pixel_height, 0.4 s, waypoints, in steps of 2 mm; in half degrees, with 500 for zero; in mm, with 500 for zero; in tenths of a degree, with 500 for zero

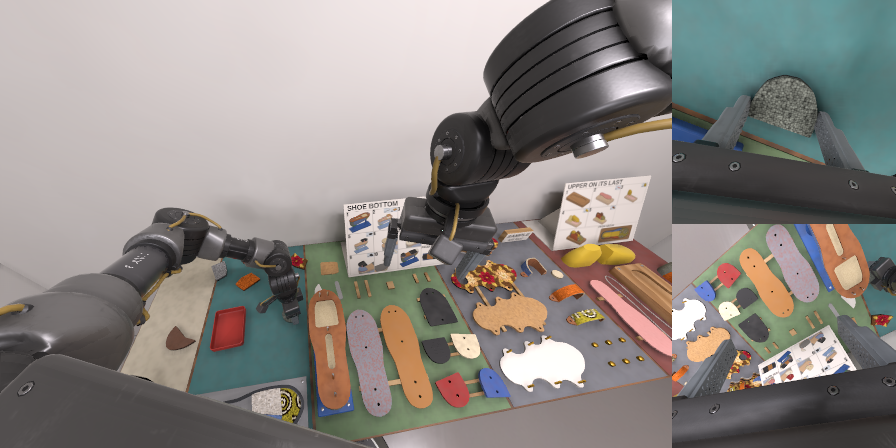R 150 317 222, 0 100 0, -98 0 22, 110. L -155 785 348, 0 100 0, -39 0 92, 71. Base. Camera 1603, 0 71 71, 100 0 0

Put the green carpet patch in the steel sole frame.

R423263643 L286312422500502500490 B500500500
